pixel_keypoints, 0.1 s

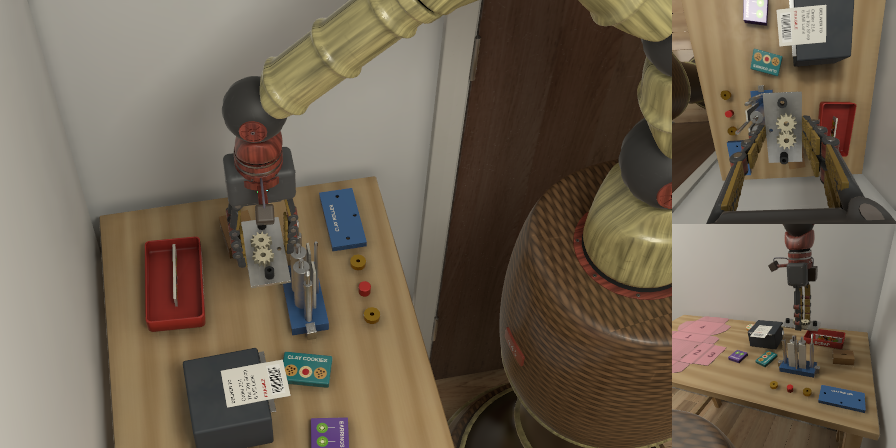R -104 30 1503, -1 62 78, -98 13 -12, 57. Camera 1359, 0 -62 -78

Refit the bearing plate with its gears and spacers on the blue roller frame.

R451430494476506494431516495
